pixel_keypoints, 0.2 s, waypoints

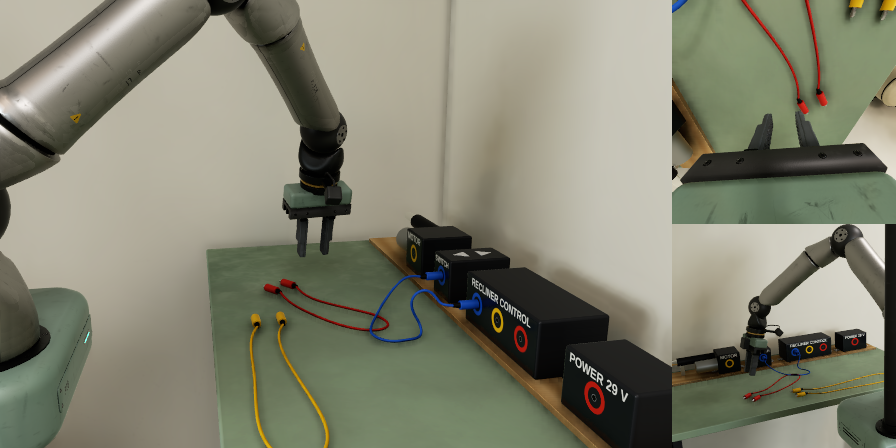R -41 43 1109, -9 89 45, -93 9 -36, 32. Camera 1160, 0 -97 -23

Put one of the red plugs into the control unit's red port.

R474444508479532509454538503
